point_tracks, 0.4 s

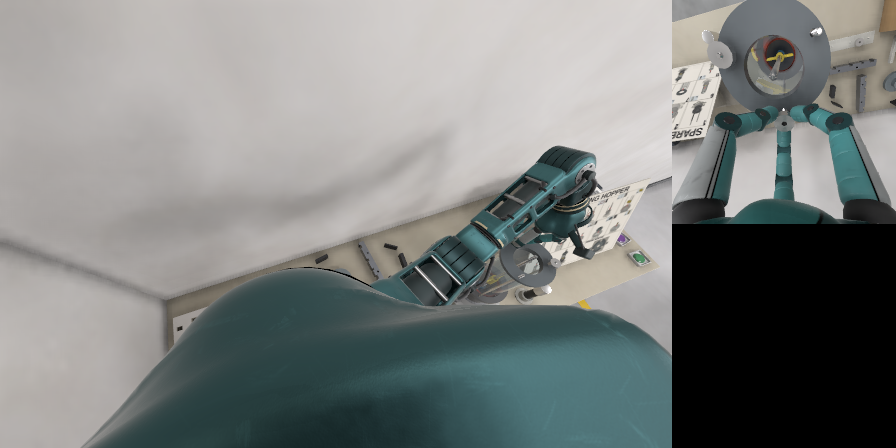R 467 33 643, 0 47 88, -92 -34 18, 19, tips 0 -17 152, 15 9 152, -16 9 152. Base. Head -20 62. Camera 1700, 0 -47 -88
0: (558.0, 211.9, 0.537)
1: (529.6, 238.9, 0.639)
2: (513.2, 233.5, 0.646)
3: (0.000, -0.017, 0.152)
4: (0.015, 0.009, 0.152)
5: (-0.016, 0.009, 0.152)
base: (0.000, 0.000, 0.000)
head: (-0.349, 1.081)

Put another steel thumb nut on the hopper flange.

0: (554.5, 214.3, 0.546)
1: (524.0, 239.5, 0.650)
2: (513.9, 236.2, 0.654)
3: (0.000, -0.006, 0.147)
4: (0.003, 0.001, 0.145)
5: (-0.002, 0.002, 0.145)
